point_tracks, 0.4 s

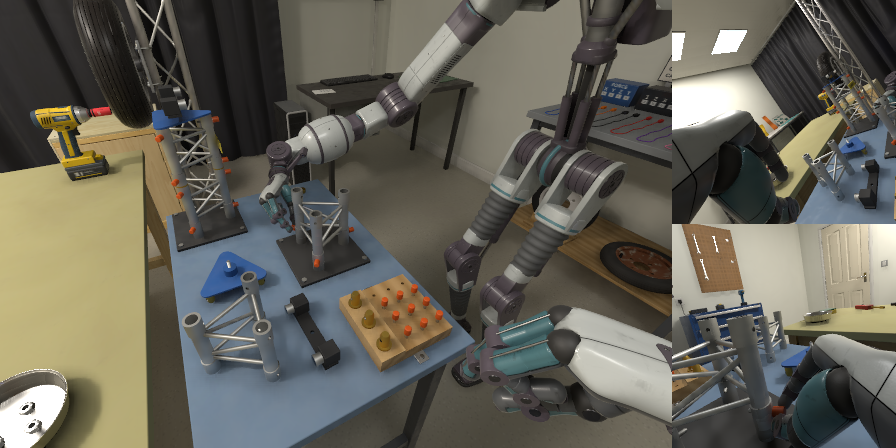R -128 3 888, 47 88 -6, -58 26 -78, 0, tips 22 44 153, 24 74 154, 9 55 78. L 156 157 304, -52 52 67, 75 66 7, 11, tips 22 -36 153, 23 -81 155, 9 -54 93. Base. Camera 1283, -1 -80 -60
0: (271.2, 187.6, 0.895)
1: (292.8, 223.2, 0.896)
2: (288.0, 225.1, 0.881)
3: (0.022, 0.044, 0.153)
4: (0.024, 0.074, 0.154)
5: (0.009, 0.055, 0.078)
10: (638.1, 354.2, 0.223)
11: (505.2, 393.0, 0.305)
12: (482.4, 373.3, 0.303)
13: (0.022, -0.036, 0.153)
14: (0.023, -0.081, 0.155)
15: (0.009, -0.054, 0.093)
base: (0.000, 0.000, 0.000)

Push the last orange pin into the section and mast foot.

0: (272.0, 188.1, 0.894)
1: (293.7, 223.7, 0.895)
2: (288.8, 225.6, 0.879)
3: (0.023, 0.051, 0.151)
4: (0.025, 0.067, 0.152)
5: (0.009, 0.056, 0.078)
10: (637.9, 354.5, 0.223)
11: (504.9, 393.2, 0.305)
12: (482.4, 373.7, 0.303)
15: (0.009, -0.054, 0.092)
